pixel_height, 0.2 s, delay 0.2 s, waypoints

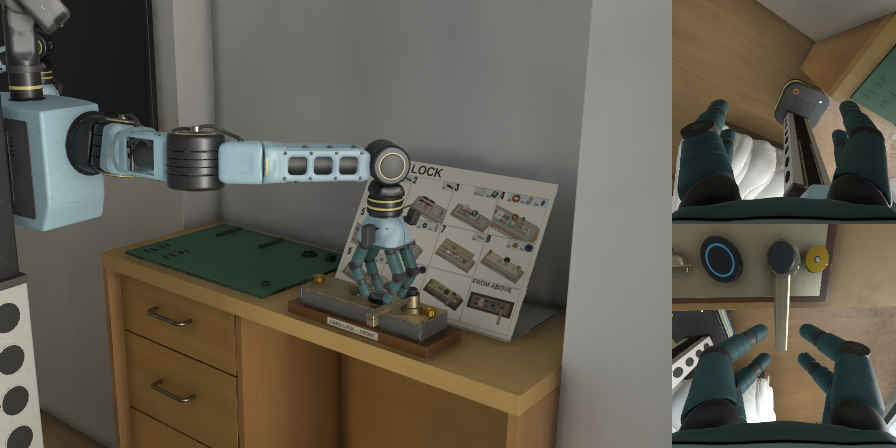R 82 495 1336, 0 100 0, 75 0 -66, 32, tips 19 -24 131, 19 24 131, -19 24 131, -19 -23 131. L -701 356 1998, 0 100 0, 98 0 -21, 112, tips 19 66 131, 19 -66 131, -19 -66 131, -19 66 131. Base. Camera 613, 0 27 96, 100 0 0

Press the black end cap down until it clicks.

R382291114501500500501t500499499i500501500m500500500r500500500 L045138257499501500500 B500500500
